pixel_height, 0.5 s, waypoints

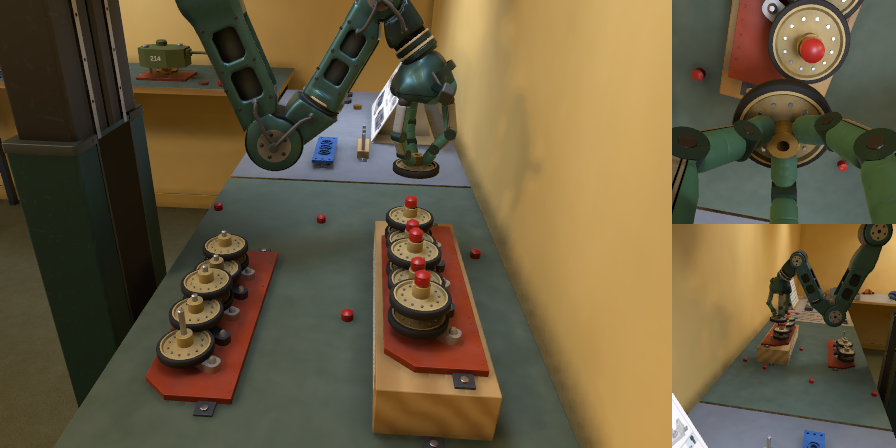R 137 286 805, 1 100 0, -95 1 31, 15, tips 0 -16 152, 14 8 152, -14 8 153. Base. Camera 500, 1 46 89, 100 -2 0

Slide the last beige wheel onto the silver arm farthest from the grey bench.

R364199202500570502485t500513494i483491490m517490490 B500500500
